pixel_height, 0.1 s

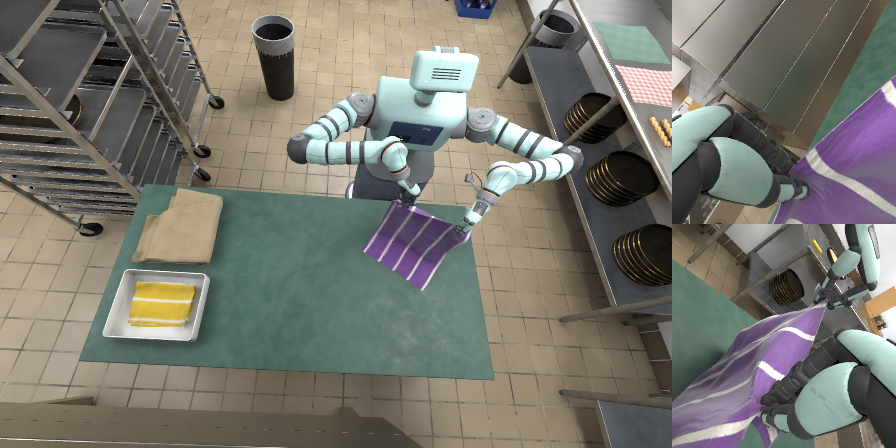R 296 875 505, -5 98 -20, 85 -7 -53, 0, tips 10 32 105, 17 40 105, 3 42 106. L 462 863 402, -14 96 -25, 51 29 81, 0, tips 12 -33 106, 18 -41 105, 5 -41 107. Base. Camera 1147, 6 90 43, 100 -7 0

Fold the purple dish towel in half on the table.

R405201258502500499500t504521492i498487494m501493496 L459227270504500498500t502477490i498514493m500509495 B500500500
